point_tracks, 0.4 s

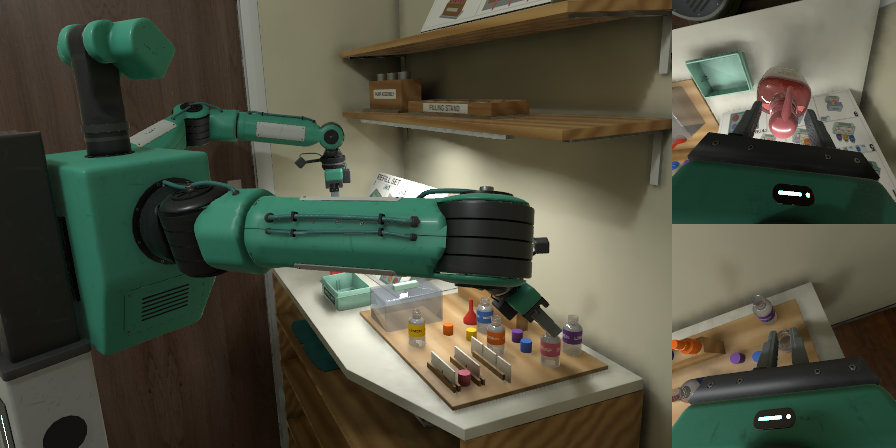R 397 190 1011, 71 65 26, 14 23 -96, 18. L 2 -39 1530, 7 97 25, 2 -25 97, 64. Base. Camera 1347, -6 -97 -25
0: (508.2, 285.1, 0.979)
1: (543.4, 321.3, 1.029)
2: (553.9, 329.7, 0.993)
10: (332.5, 166.8, 1.501)
11: (336.0, 205.8, 1.571)
12: (335.4, 212.5, 1.490)
base: (0.000, 0.000, 0.000)

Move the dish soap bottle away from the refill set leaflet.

0: (508.7, 287.0, 0.980)
1: (544.2, 324.0, 1.027)
2: (553.1, 331.3, 0.996)
10: (333.0, 173.8, 1.505)
11: (336.5, 212.4, 1.575)
12: (335.9, 219.5, 1.494)
